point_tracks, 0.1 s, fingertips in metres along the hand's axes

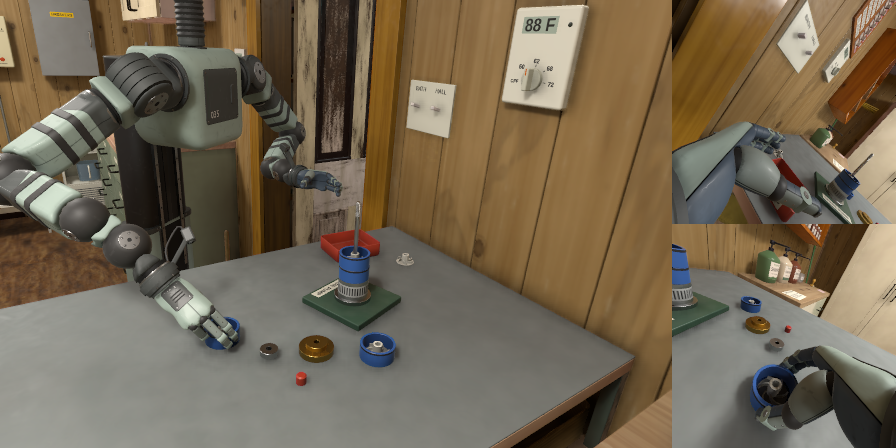R -194 178 749, 34 70 63, 66 30 -69, 51, tips 13 7 105, 20 72 105, 5 71 105, -9 36 47. L -40 -99 1157, 8 40 -91, -100 0 -9, 80, tips 12 7 104, 18 -86 105, 3 -85 105, -10 -86 102. Base. Camera 470, 4 -93 -37
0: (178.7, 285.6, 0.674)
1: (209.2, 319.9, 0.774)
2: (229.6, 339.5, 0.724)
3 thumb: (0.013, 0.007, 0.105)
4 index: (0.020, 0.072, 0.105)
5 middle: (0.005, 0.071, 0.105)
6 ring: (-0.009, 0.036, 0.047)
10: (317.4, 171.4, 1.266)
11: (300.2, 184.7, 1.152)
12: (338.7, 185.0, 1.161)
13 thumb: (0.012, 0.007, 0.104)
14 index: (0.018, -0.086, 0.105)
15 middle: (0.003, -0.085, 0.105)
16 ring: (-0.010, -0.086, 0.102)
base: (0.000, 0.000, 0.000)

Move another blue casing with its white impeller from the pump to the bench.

0: (178.6, 285.5, 0.673)
1: (208.7, 319.5, 0.774)
2: (229.9, 340.0, 0.723)
3 thumb: (0.013, 0.006, 0.105)
4 index: (0.020, 0.074, 0.105)
5 middle: (0.005, 0.072, 0.105)
10: (317.4, 171.4, 1.266)
11: (300.3, 184.8, 1.152)
12: (338.7, 185.1, 1.161)
13 thumb: (0.013, 0.007, 0.105)
14 index: (0.018, -0.085, 0.106)
15 middle: (0.003, -0.086, 0.105)
